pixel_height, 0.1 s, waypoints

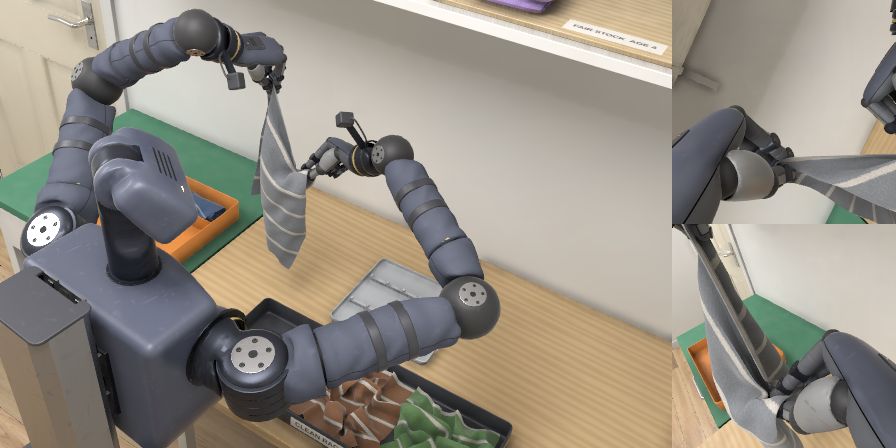R -25 824 1181, -75 66 0, 0 0 100, 0, tips 9 38 124, 18 48 125, 6 44 65, -10 43 56, -22 42 51. L -93 671 1242, 6 91 42, -86 26 -44, 0, tips 15 -47 124, 22 -55 127, 4 -48 124, -12 -47 122, -28 -49 109. Camera 1183, 3 62 78, 100 -5 0

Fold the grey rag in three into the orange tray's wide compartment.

R302175356500500497542t506469503i501545503m498534555r498516552l503499535 L268085514499499499501t504471484i497524489m501507497r500500500l500500500
